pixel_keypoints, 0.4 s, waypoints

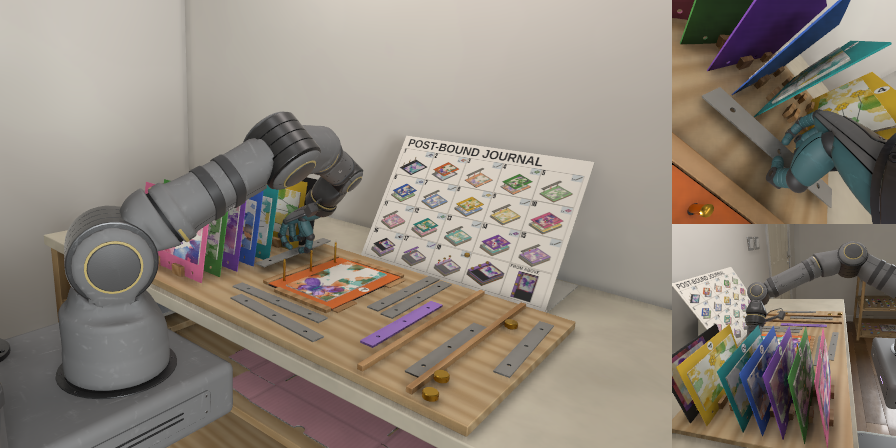R -84 60 1197, -5 96 28, -76 -22 61, 8, tips 14 24 91, 16 55 92, 4 34 54. Base. Camera 1254, 5 -96 -28

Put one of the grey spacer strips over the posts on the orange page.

R462429490463514492457511488t502520489i502483489m500500500 B500500500
